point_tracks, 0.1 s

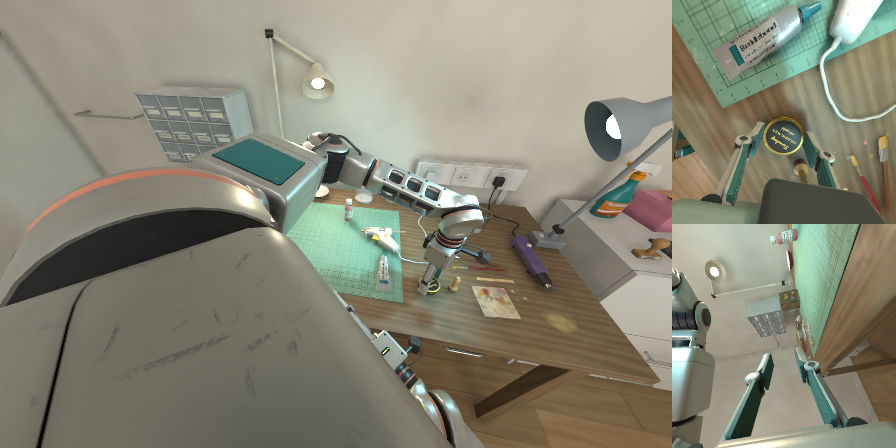R -2 190 524, -61 -51 61, 0 77 64, 38. L 287 176 688, 1 76 65, 73 -45 52, 64. Camera 605, 0 -77 -64
0: (370.3, 347.7, 0.451)
1: (334.1, 297.4, 0.506)
2: (334.2, 310.6, 0.543)
10: (440.3, 254.3, 0.610)
11: (435.3, 272.6, 0.710)
12: (421.3, 288.7, 0.666)

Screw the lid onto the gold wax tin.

0: (370.4, 347.6, 0.452)
1: (334.2, 297.3, 0.506)
2: (334.3, 310.6, 0.543)
10: (440.5, 254.0, 0.611)
11: (436.4, 271.4, 0.714)
12: (420.0, 290.1, 0.662)
